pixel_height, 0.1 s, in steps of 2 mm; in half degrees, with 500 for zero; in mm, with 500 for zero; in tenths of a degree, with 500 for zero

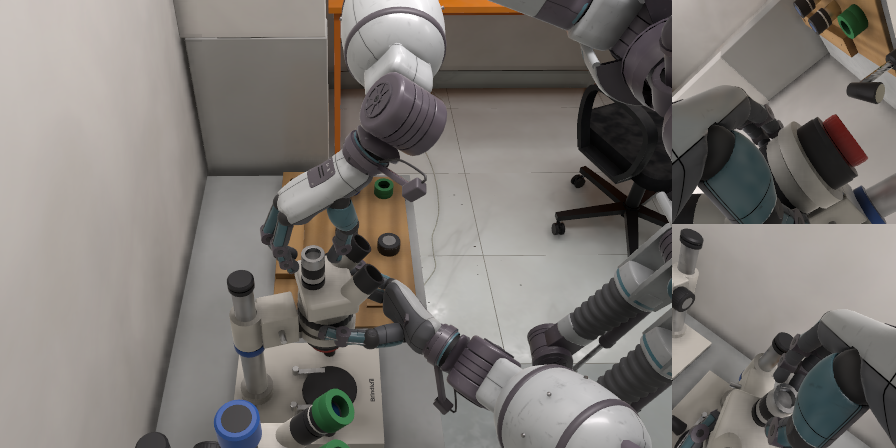R -36 704 650, -2 100 1, -99 -2 -12, 41, tips 21 27 153, 34 88 154, 9 89 154. L -9 827 654, -99 -10 2, -2 0 -100, 82, tips 21 -8 153, 33 -109 155, 9 -110 154. Base. Camera 1893, 0 70 71, 100 0 0

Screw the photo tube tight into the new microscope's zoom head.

R312254595499497500501t500500500m500500500 L331305533500500500485t501473498i499512500m499514498 B500500500
